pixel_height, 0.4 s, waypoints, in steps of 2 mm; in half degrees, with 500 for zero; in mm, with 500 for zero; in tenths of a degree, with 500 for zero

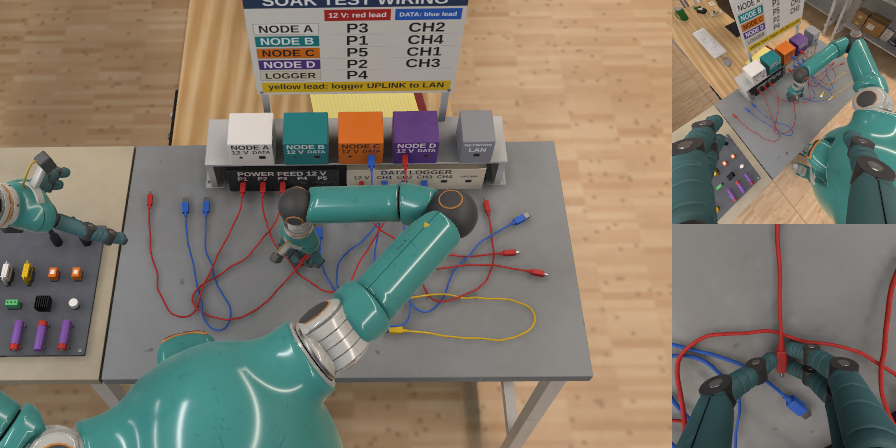R -103 1556 819, 0 100 4, -79 -3 61, 7, tips 0 -15 145, 12 9 146, -12 9 146. L -390 1019 625, 45 78 45, 71 0 -71, 126, tips 0 75 145, 12 -74 147, -12 -74 147. Base. Camera 2433, -2 86 50, 100 2 0

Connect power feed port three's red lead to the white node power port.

R308244448501500501493t500525488i500482491m500482491 L086206707 B500500500
